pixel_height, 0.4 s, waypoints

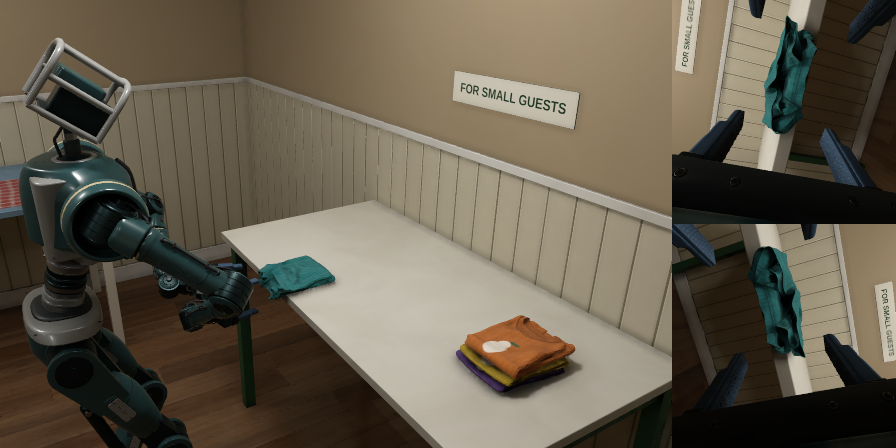R -244 861 1527, 71 7 70, 6 -100 3, 88. L -306 862 1627, 96 7 28, -6 100 -3, 88. Base. Camera 874, 0 38 92, 100 0 0

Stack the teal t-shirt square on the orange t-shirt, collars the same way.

R255295010500500500504 L240280010500500500504
